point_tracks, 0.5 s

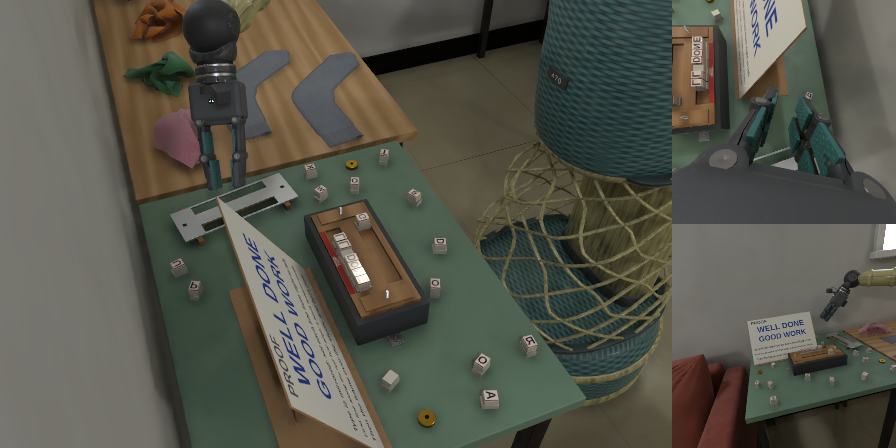R -175 -75 1001, 8 99 13, -100 7 6, 26. Camera 822, -2 -71 -70
0: (217.5, 99.4, 0.985)
1: (239.4, 174.9, 1.000)
2: (210.9, 176.9, 1.003)

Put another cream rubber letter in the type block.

0: (240.9, 152.3, 1.006)
1: (261.5, 223.7, 1.039)
2: (233.7, 225.1, 1.039)
